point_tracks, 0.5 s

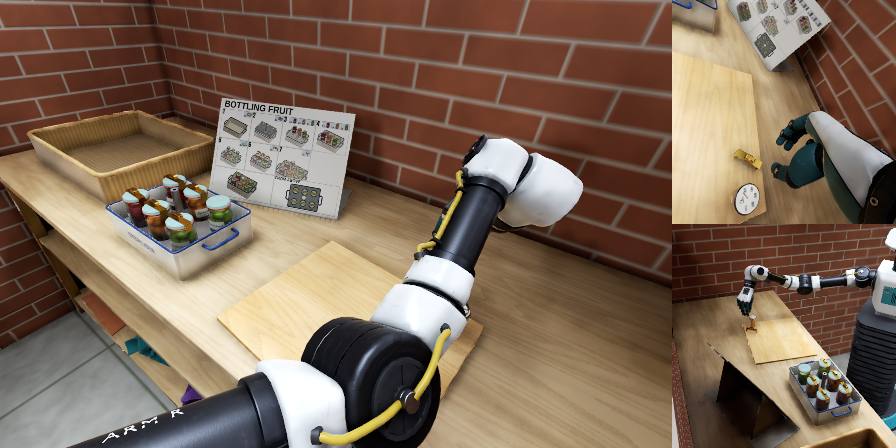R 209 63 604, -4 83 56, -24 -55 80, 26, tips 15 26 124, 24 68 125, 6 68 125, -10 40 66, -22 39 59. Base. Camera 525, 4 -83 -56
0: (465.8, 201.1, 0.537)
1: (455.3, 265.8, 0.585)
2: (442.3, 249.7, 0.623)
3: (0.015, 0.026, 0.124)
4: (0.024, 0.068, 0.125)
5: (0.006, 0.068, 0.125)
6: (-0.010, 0.040, 0.066)
7: (-0.022, 0.039, 0.059)
base: (0.000, 0.000, 0.000)

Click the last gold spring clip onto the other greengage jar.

0: (460.3, 220.4, 0.554)
1: (450.5, 281.7, 0.603)
2: (438.1, 265.0, 0.640)
